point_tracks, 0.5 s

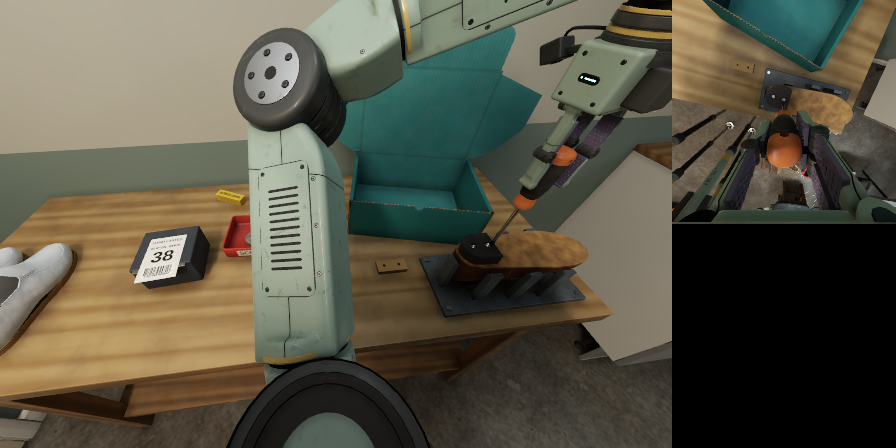R 290 -73 337, 2 67 74, 94 -27 22, 31. Base. Head -4 46. Camera 499, 0 -69 -72
0: (616.4, 72.9, 0.248)
1: (530.2, 174.8, 0.331)
2: (557.4, 166.6, 0.342)
base: (0.000, 0.000, 0.000)
head: (-0.068, 0.804)

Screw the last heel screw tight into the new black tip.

0: (608.4, 74.2, 0.255)
1: (528.2, 172.8, 0.339)
2: (550.5, 166.3, 0.348)
head: (-0.071, 0.802)
